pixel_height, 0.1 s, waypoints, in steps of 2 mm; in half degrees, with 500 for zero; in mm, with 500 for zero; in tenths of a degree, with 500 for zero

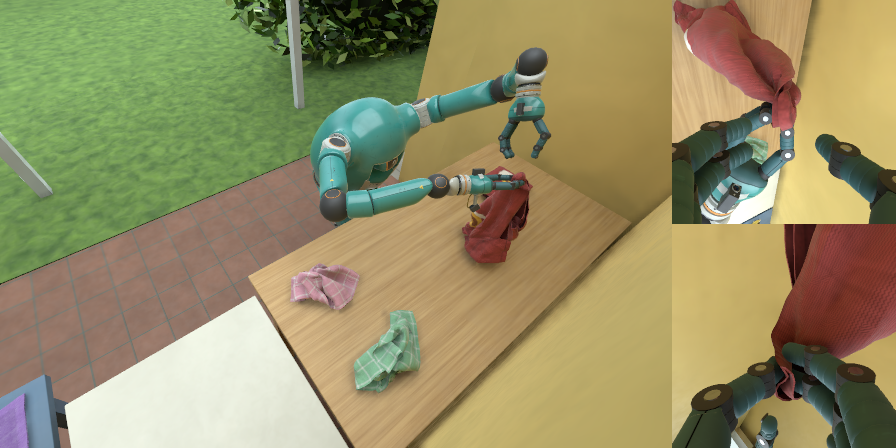R 539 611 683, 100 -3 5, -2 52 85, 0, tips 0 -5 147, 12 7 148, -12 4 147. L 541 543 735, 6 81 -58, 57 -50 -65, 50, tips 0 34 145, 12 -33 146, -12 -33 147. Base. Camera 1763, 2 76 65, 100 -2 0

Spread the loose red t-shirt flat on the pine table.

R516182576500500499500t500534476i500472484m500475485 L521152610501501499501t500500500i500499500m500500500 B500499500
